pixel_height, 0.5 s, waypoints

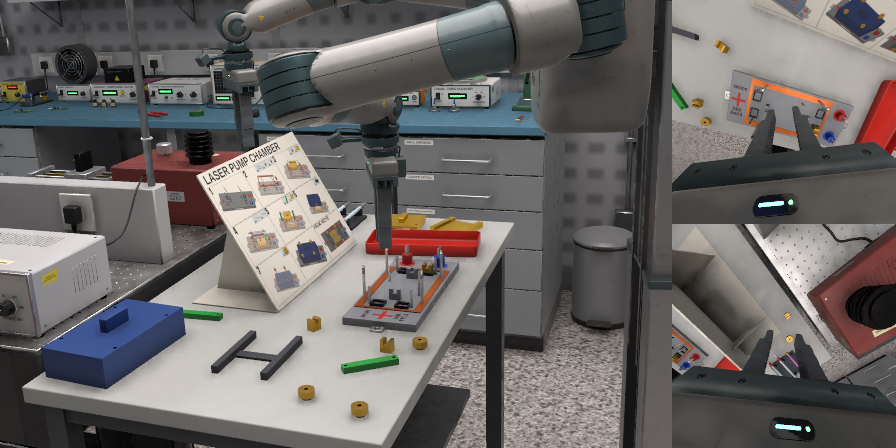R -230 381 1926, 1 100 0, -38 1 93, 40. L 64 509 1540, 0 100 0, -6 0 100, 32. Base. Camera 633, -2 29 96, 100 5 0

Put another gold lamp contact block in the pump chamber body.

R249210081500503501500 L337270098500437499500 B500500500
